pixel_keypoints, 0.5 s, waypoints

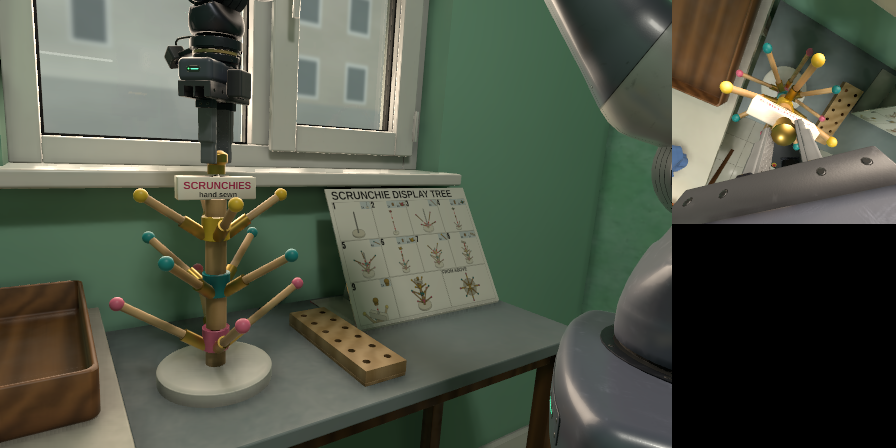R -168 -97 628, -5 98 17, 26 -16 95, 31. Camera 357, 5 -98 -17

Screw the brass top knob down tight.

R381264501373398487388396513
